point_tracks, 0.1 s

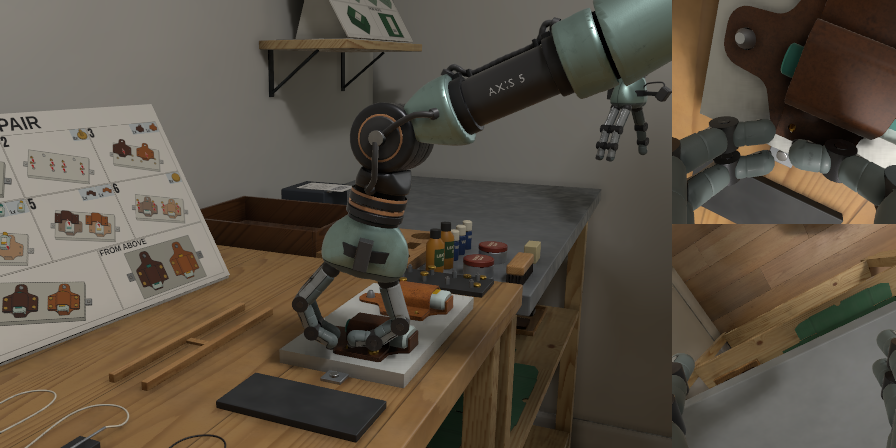R 591 -150 1433, 0 98 22, -77 14 -62, 126, tips 0 -75 146, 12 74 147, -12 74 147. L 7 134 763, -22 95 24, 97 24 -9, 8, tips 0 12 125, 12 -14 131, -12 -13 131. Base. Camera 326, 0 -97 -22
0: (629.3, 89.8, 1.407)
1: (641.8, 146.9, 1.478)
2: (604.6, 152.2, 1.388)
3: (0.000, -0.075, 0.146)
4: (0.012, 0.074, 0.147)
5: (-0.012, 0.074, 0.147)
10: (366.3, 242.7, 0.733)
11: (353.7, 349.5, 0.761)
12: (328.8, 342.8, 0.764)
13: (0.000, 0.012, 0.125)
14: (0.012, -0.014, 0.131)
15: (-0.012, -0.013, 0.131)
base: (0.000, 0.000, 0.000)

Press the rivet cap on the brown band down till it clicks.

0: (627.3, 89.6, 1.406)
1: (640.2, 146.6, 1.477)
2: (602.8, 152.2, 1.387)
10: (368.2, 260.9, 0.736)
11: (356.1, 367.0, 0.764)
12: (325.7, 358.2, 0.767)
13: (0.000, 0.019, 0.133)
15: (-0.012, -0.014, 0.131)
